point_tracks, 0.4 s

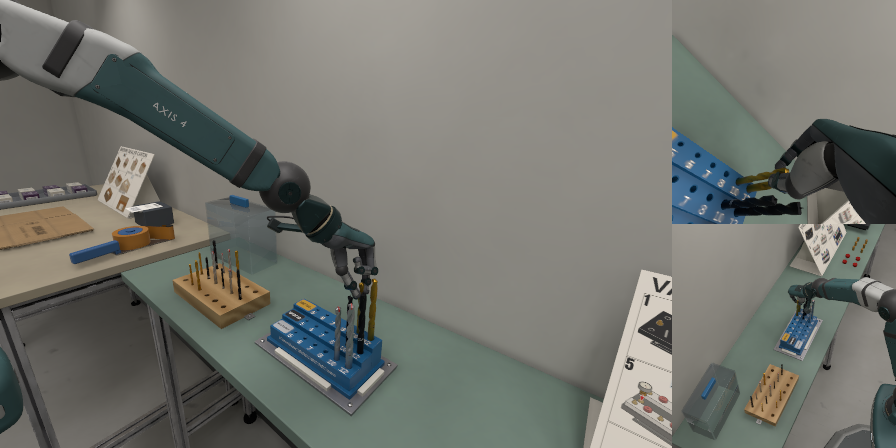R 45 118 587, 19 97 16, 80 -25 55, 1, tips 15 35 124, 16 57 126, 6 45 63. Base. Camera 460, 2 -94 -33
0: (347.7, 223.8, 0.568)
1: (355.6, 289.8, 0.581)
2: (364.1, 285.8, 0.593)
3: (0.015, 0.035, 0.124)
4: (0.016, 0.057, 0.126)
5: (0.006, 0.045, 0.063)
base: (0.000, 0.000, 0.000)

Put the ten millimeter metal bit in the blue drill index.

0: (347.7, 223.8, 0.568)
1: (354.2, 290.4, 0.579)
2: (365.4, 285.1, 0.594)
3: (0.015, 0.031, 0.124)
4: (0.015, 0.061, 0.126)
